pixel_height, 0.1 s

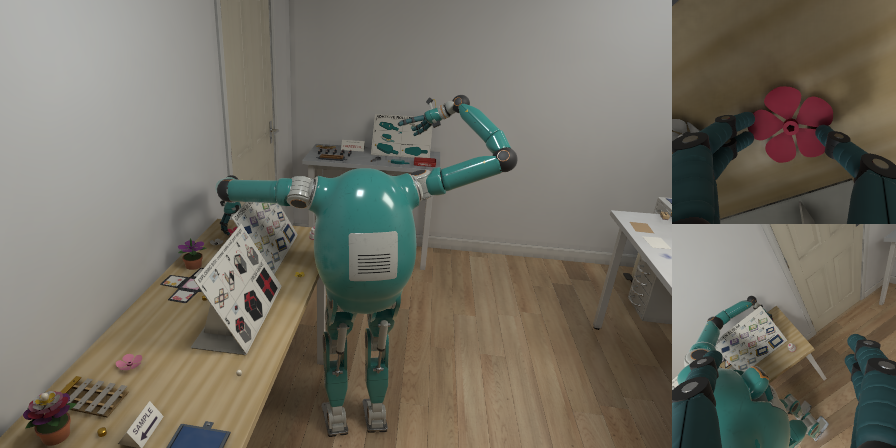R 316 515 2104, -80 50 32, 54 40 74, 126, tips 0 -75 146, 12 74 147, -12 74 147. L -478 1044 2193, -3 100 -4, 66 5 75, 64, tips 0 42 146, 12 -38 147, -12 -40 147. Base. Camera 1068, 1 42 91, 100 -1 0

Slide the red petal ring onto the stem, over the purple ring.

R408127553t500500500i500500500m500500500 L233228023500500500504t500505500i500500499m500502500 B500500500
